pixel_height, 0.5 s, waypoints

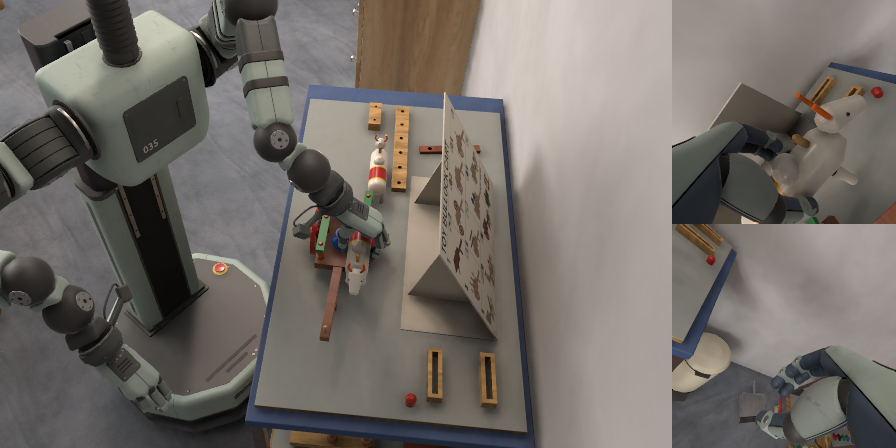R -274 986 435, 6 100 -5, 80 -8 -59, 24, tips 13 21 105, 20 57 105, 6 58 105, -8 34 55. L 61 947 696, -1 100 1, -99 -1 15, 35, tips 13 -11 105, 20 -59 105, 5 -58 105, -9 -36 47. Base. Camera 1171, 1 78 62, 100 -2 0

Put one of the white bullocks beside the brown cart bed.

R152395184t500500500i500500500m500500500r500500500 L357310113500500500485t501488499i499505499m500506498r500500500
